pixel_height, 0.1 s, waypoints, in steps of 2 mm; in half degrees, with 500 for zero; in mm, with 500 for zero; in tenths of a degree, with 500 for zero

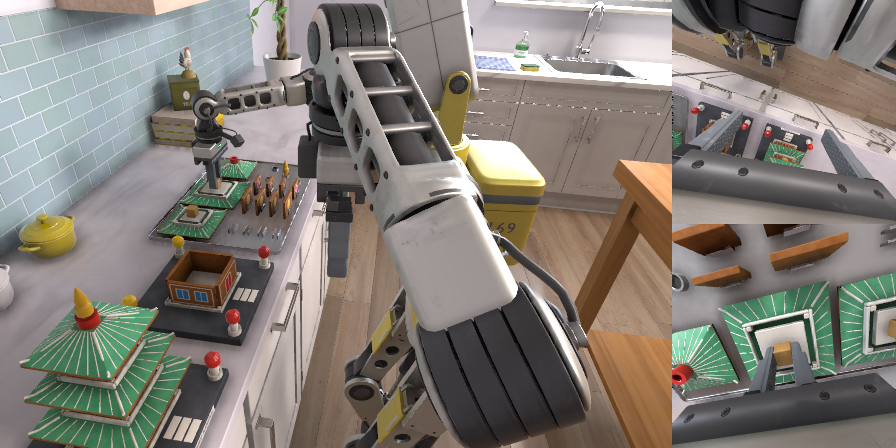R -304 553 1029, 0 100 0, -14 0 -99, 21. L 13 283 410, 0 100 0, -2 0 -100, 110. Base. Camera 1516, 2 55 84, 100 -4 0

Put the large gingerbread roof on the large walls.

R214176489500500500497 B500500500
